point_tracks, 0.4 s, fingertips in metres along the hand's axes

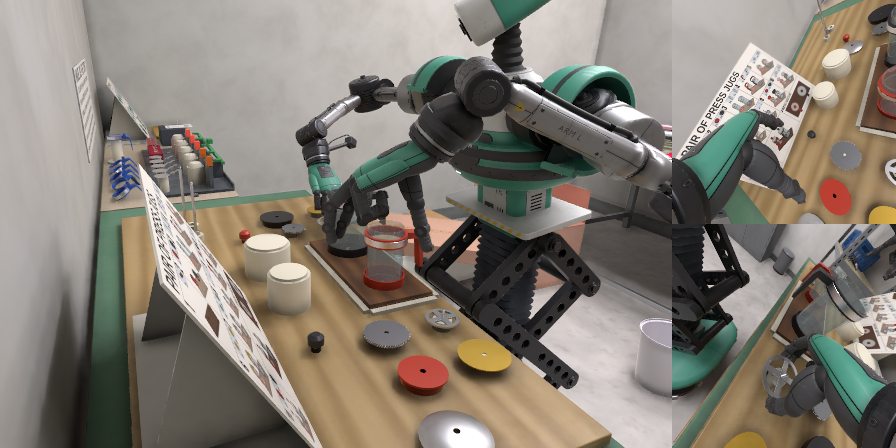R -9 -11 1200, -1 93 36, 40 34 -85, 66, tips 16 6 124, 21 87 126, 4 87 126, -10 40 66, -21 39 60. L 58 17 631, -1 93 36, 96 12 -27, 96, tips 12 13 123, 21 -105 124, 4 -110 125, -10 -43 56, -22 -42 51. Base. Camera 466, 1 -93 -36
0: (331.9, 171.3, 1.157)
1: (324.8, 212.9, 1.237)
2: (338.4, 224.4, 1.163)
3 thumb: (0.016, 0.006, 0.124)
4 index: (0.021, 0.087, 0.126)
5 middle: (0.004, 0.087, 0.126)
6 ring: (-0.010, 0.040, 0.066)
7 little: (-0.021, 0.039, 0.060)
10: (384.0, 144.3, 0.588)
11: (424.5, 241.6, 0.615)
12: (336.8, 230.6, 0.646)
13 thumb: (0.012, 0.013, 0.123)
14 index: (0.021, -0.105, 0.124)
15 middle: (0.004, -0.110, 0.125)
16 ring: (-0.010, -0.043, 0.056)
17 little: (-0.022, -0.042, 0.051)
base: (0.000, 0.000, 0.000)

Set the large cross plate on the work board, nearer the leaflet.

0: (317.9, 150.3, 1.129)
1: (312.7, 195.1, 1.203)
2: (323.4, 203.8, 1.142)
3 thumb: (0.016, 0.013, 0.124)
4 index: (0.021, 0.086, 0.126)
5 middle: (0.004, 0.083, 0.125)
7 little: (-0.021, 0.039, 0.059)
10: (384.2, 144.2, 0.588)
11: (424.7, 241.5, 0.615)
12: (337.0, 230.5, 0.646)
14 index: (0.021, -0.107, 0.124)
17 little: (-0.021, -0.041, 0.051)
